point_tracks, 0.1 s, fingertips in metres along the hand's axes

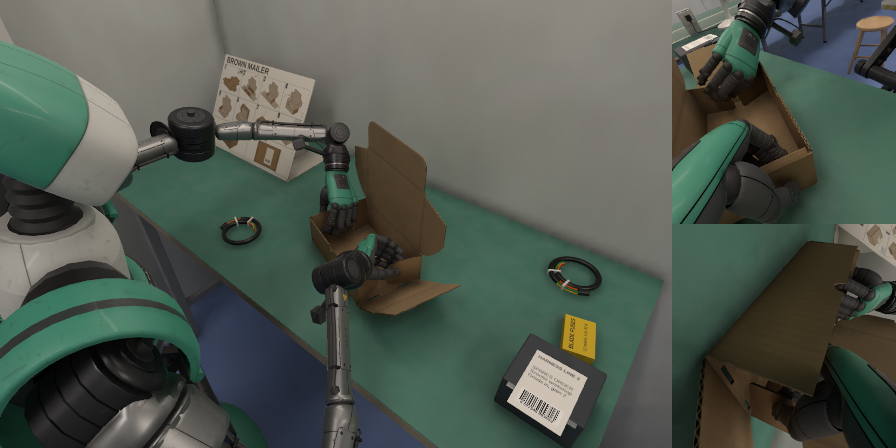R 122 97 855, 83 27 49, -31 -51 81, 0, tips 15 41 123, 17 53 125, 3 52 125, -13 50 121, -28 50 109. L -28 7 992, -30 83 47, -41 -56 72, 10, tips 17 -36 123, 21 -61 125, 3 -62 124, -13 -63 120, -27 -74 109. Base. Camera 668, -5 -77 -63
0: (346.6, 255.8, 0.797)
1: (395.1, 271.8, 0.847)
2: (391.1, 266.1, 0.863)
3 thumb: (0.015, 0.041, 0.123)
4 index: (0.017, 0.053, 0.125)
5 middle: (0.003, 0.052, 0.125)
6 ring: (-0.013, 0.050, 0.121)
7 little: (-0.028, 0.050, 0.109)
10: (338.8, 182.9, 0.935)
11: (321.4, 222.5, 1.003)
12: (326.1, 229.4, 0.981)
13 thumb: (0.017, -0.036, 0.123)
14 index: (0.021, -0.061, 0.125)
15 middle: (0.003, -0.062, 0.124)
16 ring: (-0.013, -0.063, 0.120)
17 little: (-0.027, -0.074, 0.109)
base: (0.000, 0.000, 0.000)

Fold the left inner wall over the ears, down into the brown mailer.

0: (346.5, 256.1, 0.797)
1: (395.2, 271.8, 0.848)
2: (391.2, 266.1, 0.864)
3 thumb: (0.018, 0.071, 0.108)
4 index: (0.020, 0.036, 0.117)
5 middle: (0.005, 0.042, 0.120)
6 ring: (-0.012, 0.047, 0.120)
10: (338.9, 184.1, 0.937)
11: (321.9, 224.4, 1.001)
12: (325.1, 229.2, 0.986)
13 thumb: (0.014, -0.062, 0.111)
14 index: (0.020, -0.042, 0.117)
15 middle: (0.004, -0.055, 0.122)
16 ring: (-0.012, -0.060, 0.120)
17 little: (-0.027, -0.073, 0.109)
